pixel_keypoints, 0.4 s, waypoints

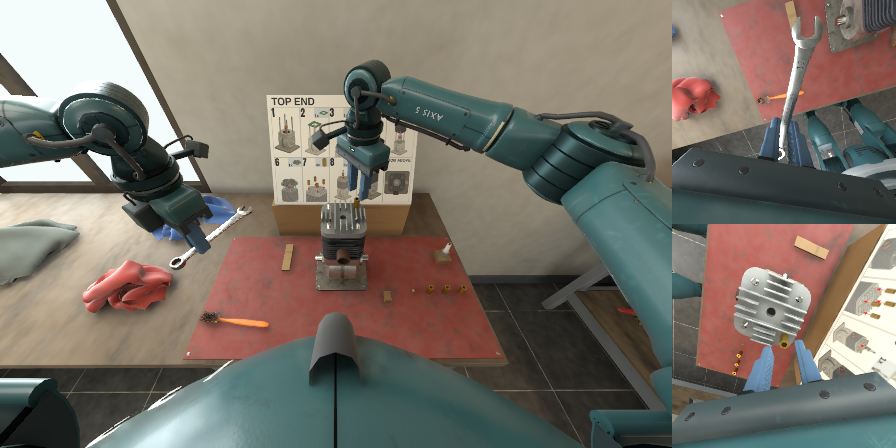R 50 -78 510, 0 69 72, -55 -60 58, 31. L -238 33 387, 0 69 72, 87 36 -35, 12. Base. Head 0 46. Camera 592, 0 -70 -72

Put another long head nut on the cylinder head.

R533361459538449466517432466 L322443497365531504358524493 B500500500
